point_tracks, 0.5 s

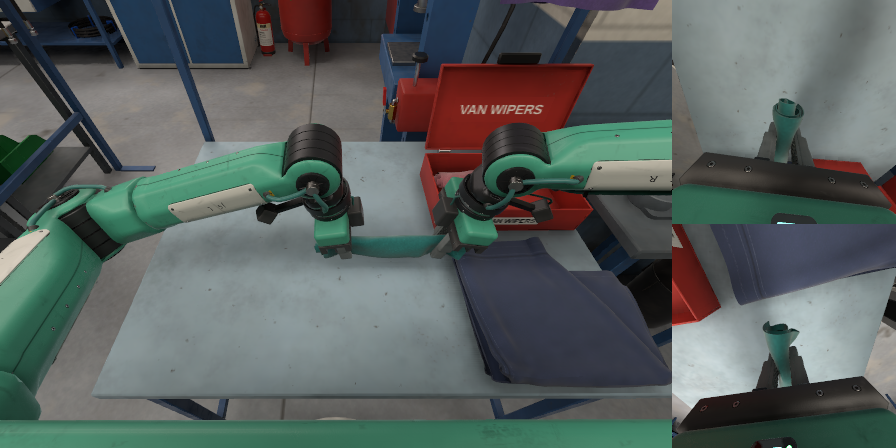R 180 40 554, -20 58 79, 1 81 -59, 16. L 16 40 555, 21 56 80, -1 -82 58, 19. Base. Head 0 50. Camera 575, 0 -64 -77
0: (473.3, 203.4, 0.459)
1: (434.0, 237.1, 0.565)
2: (438.0, 254.2, 0.544)
10: (328.9, 203.9, 0.459)
11: (343.9, 235.9, 0.566)
12: (344.4, 254.8, 0.544)
base: (0.000, 0.000, 0.000)
head: (-0.001, 0.874)

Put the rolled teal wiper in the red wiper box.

0: (474.5, 203.6, 0.459)
1: (434.9, 237.5, 0.564)
2: (438.8, 254.2, 0.544)
10: (329.6, 203.9, 0.458)
11: (344.4, 236.4, 0.565)
12: (344.9, 254.4, 0.543)
base: (0.002, -0.144, -0.002)
head: (-0.001, 0.873)
